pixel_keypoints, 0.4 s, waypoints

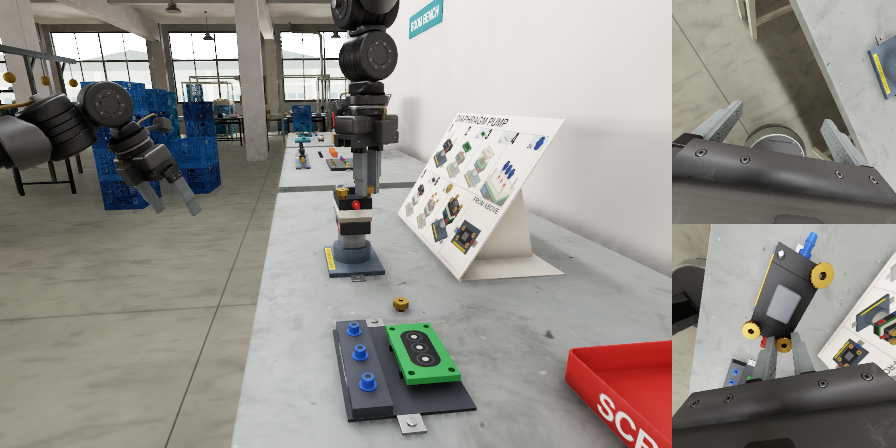R 54 -63 687, 2 96 29, 72 -22 66, 21. L -307 -32 758, 34 78 52, 80 5 -59, 110. Base. Camera 298, -2 -96 -29

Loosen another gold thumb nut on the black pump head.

R530337499532446506529443494 L302391500 B500500500
